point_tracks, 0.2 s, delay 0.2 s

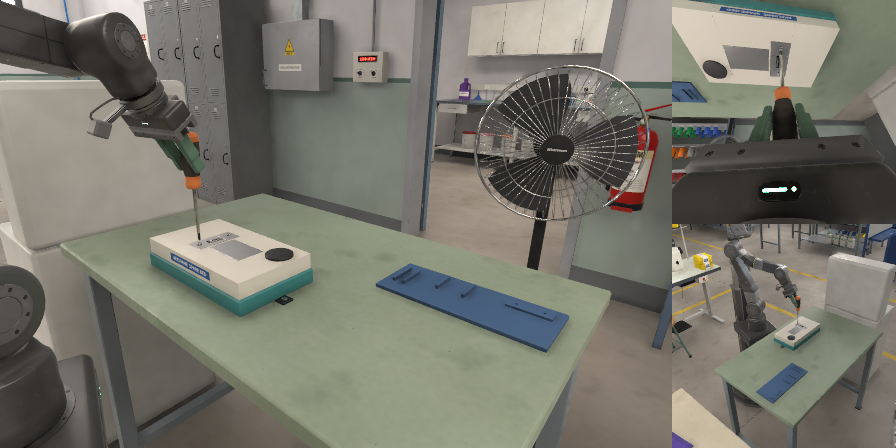R -264 -108 757, 26 64 72, -87 -17 46, 32. Base. Camera 371, 1 -94 -33
0: (149.3, 105.9, 0.670)
1: (198.3, 164.0, 0.745)
2: (177.6, 160.9, 0.769)
base: (0.000, 0.000, 0.000)

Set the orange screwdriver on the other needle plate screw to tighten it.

0: (149.7, 110.5, 0.672)
1: (192.2, 167.1, 0.754)
2: (184.0, 165.8, 0.763)
